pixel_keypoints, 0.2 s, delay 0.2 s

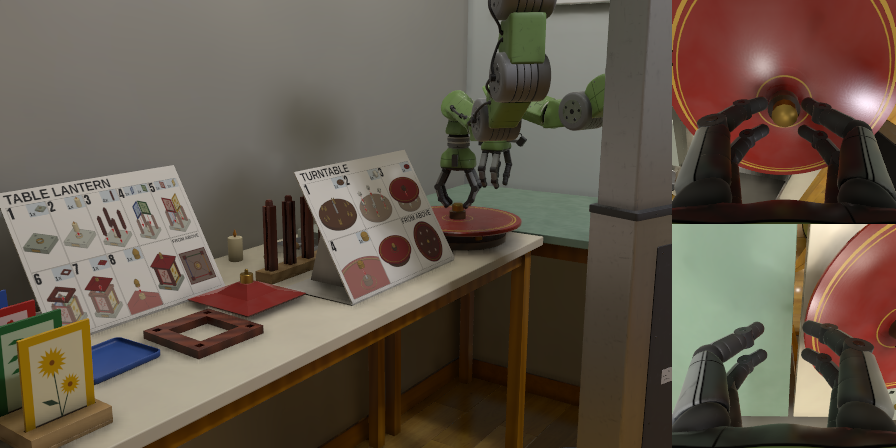R 462 -123 2200, 2 97 23, -59 19 -78, 42, tips 18 -29 147, 18 29 147, -18 29 146, -18 -29 146. L 330 -60 2052, 2 97 23, 93 6 -37, 36, tips 19 26 147, 18 -26 146, -18 -26 147, -18 26 147. Base. Camera 514, -2 -97 -22

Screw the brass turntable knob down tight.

R658374500662433502651438498t500500500i500500501m500500500r500500500 L623369480638436481608436479t500512500i500488500m500488500r500512500 B500500500
